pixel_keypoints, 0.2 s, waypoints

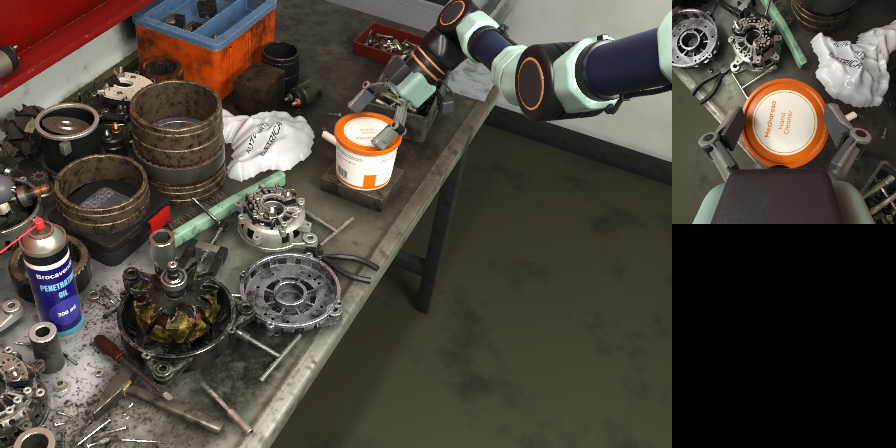R 46 -162 1332, -69 66 28, -35 -65 68, 96. Base. Camera 900, 7 -74 -67

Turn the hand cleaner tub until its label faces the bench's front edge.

R581293494532388501521328505 B500500500
